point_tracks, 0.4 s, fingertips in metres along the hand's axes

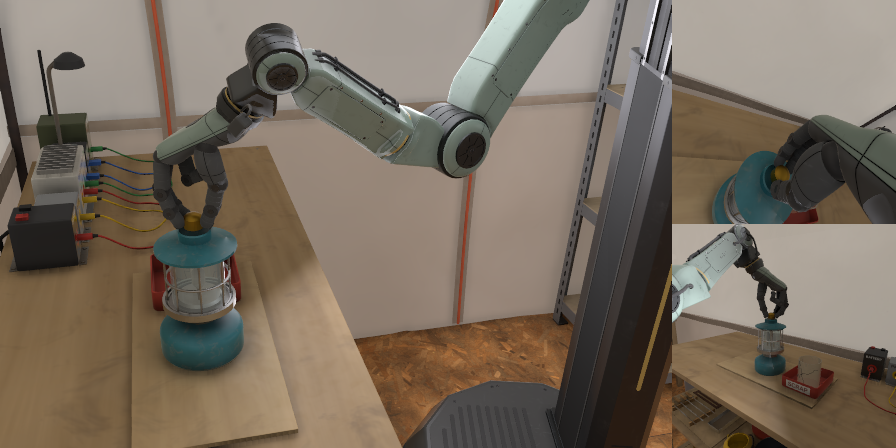R -204 -13 1004, -2 89 45, -96 -14 24, 19, tips 19 36 148, 31 74 150, 8 75 149, -13 51 67. Base. Camera 698, 2 -89 -46
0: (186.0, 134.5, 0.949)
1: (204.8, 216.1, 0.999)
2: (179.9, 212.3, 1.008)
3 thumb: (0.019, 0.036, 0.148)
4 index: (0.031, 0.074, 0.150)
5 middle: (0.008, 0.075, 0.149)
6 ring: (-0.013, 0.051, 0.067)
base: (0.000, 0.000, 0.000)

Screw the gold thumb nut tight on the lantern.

0: (185.7, 134.0, 0.947)
1: (196.2, 216.5, 0.995)
2: (187.7, 210.4, 1.011)
3 thumb: (0.019, 0.039, 0.148)
4 index: (0.031, 0.073, 0.149)
6 ring: (-0.013, 0.052, 0.067)
